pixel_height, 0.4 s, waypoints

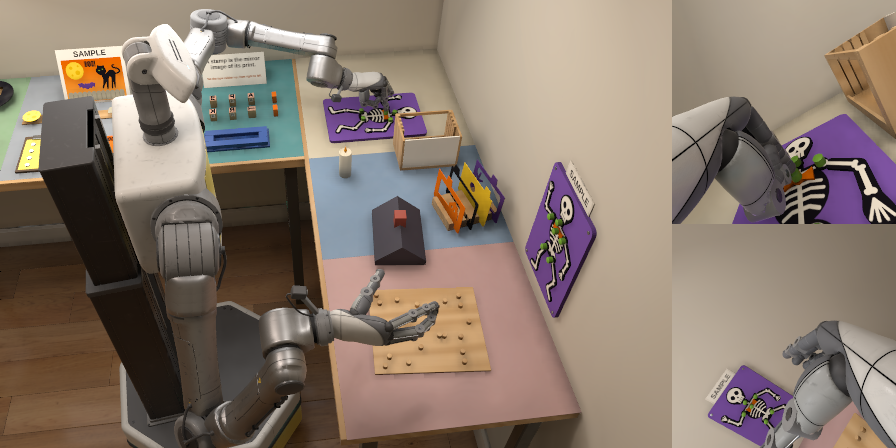R 123 938 669, 68 -3 73, 73 0 -68, 104, tips 9 -10 133, 25 112 135, 7 113 135, -11 113 131. L 147 1195 1528, 45 89 2, -87 44 -22, 0, tips 22 -47 87, 19 -51 134, 6 -47 81, -11 -43 71. Base. Camera 1233, 0 75 66, 100 0 0

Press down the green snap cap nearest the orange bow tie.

R403290295500500500500 L384111019500500500500t500500500i499498501m500500500r500500500 B500500500
